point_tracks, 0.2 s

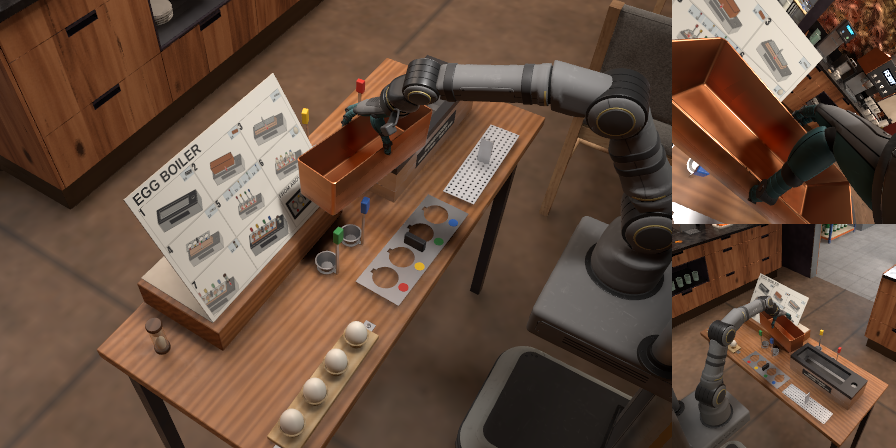R 64 -169 1324, 1 64 77, -74 -52 44, 81, tips 13 -11 102, 18 96 99, 4 96 101. Base. Camera 1180, -1 -64 -77
0: (369.1, 89.5, 1.232)
1: (386.6, 149.5, 1.302)
2: (348.2, 126.2, 1.346)
3: (0.013, -0.011, 0.102)
4: (0.018, 0.096, 0.099)
5: (0.004, 0.096, 0.101)
base: (0.000, 0.000, 0.000)

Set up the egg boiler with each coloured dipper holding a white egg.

0: (370.9, 86.8, 1.237)
1: (388.1, 146.7, 1.307)
2: (349.9, 123.6, 1.350)
3: (0.013, 0.008, 0.105)
4: (0.018, 0.084, 0.103)
5: (0.004, 0.085, 0.103)
